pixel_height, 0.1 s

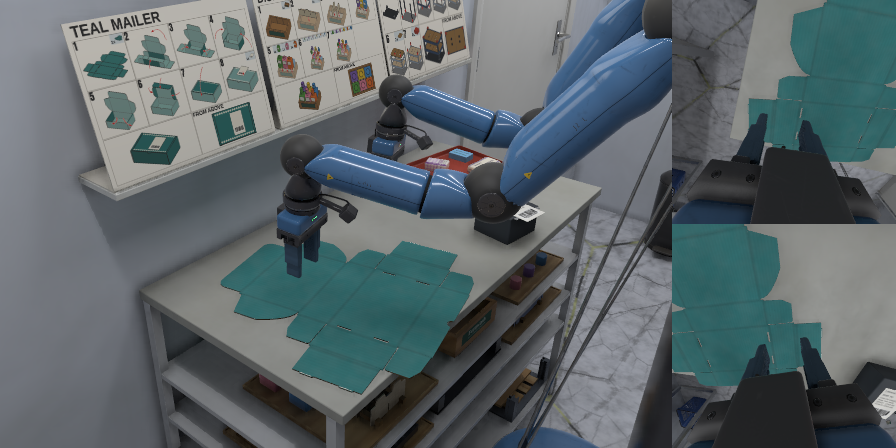R 112 651 1378, -9 100 -3, 40 7 92, 46. L -60 651 1046, -2 100 9, 52 -7 85, 46. Base. Camera 840, 0 48 88, 100 0 0

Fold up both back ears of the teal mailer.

R382189179 L302266179
